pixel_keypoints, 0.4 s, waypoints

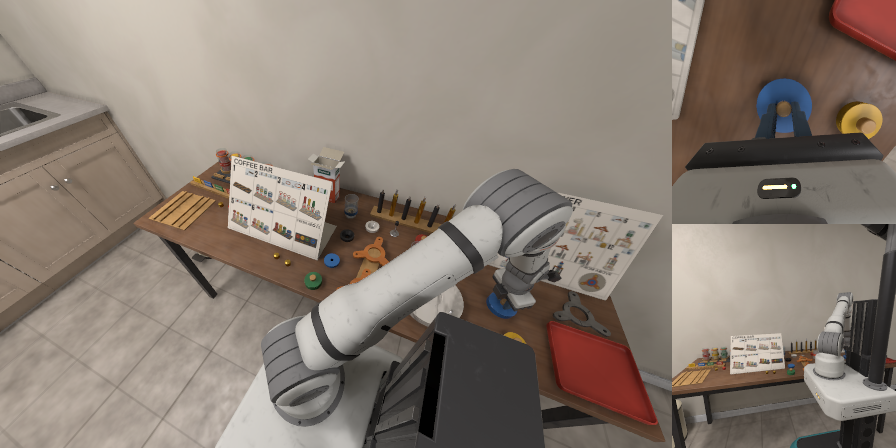R 534 246 759, 26 63 73, 11 73 -67, 21. Base. Head -66 47. Camera 757, 0 -68 -73

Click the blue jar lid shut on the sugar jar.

R679586487666607479670616498 B500500500 E500500
